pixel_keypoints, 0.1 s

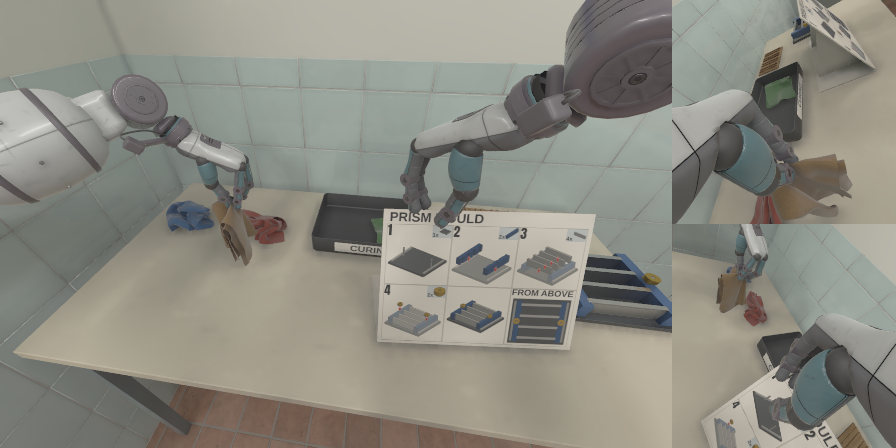R 148 -24 412, 0 77 64, -55 -54 64, 24, tips 21 35 153, 30 80 155, 6 80 155. L -242 -56 631, 0 76 65, -96 17 -20, 0, tips 21 -47 153, 33 -62 155, 5 -60 153. Base. Head 6 40. Camera 589, 0 -77 -64

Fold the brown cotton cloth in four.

R615362501605487497581464504t500500500m500500500 L364401485376473485385470486t504473489i495519491m501507496 B500500500
